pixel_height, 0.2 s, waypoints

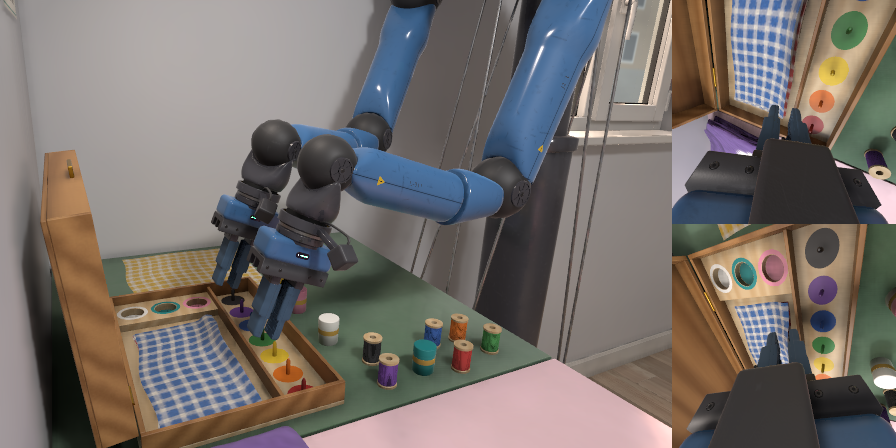R -157 318 746, -32 93 -17, 82 36 44, 15. L -76 320 595, -32 93 -17, 82 36 44, 15. Base. Camera 410, 1 29 96, 100 -5 0

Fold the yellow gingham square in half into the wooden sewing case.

R211254093506501488525 L241291093506500488525 B500500500
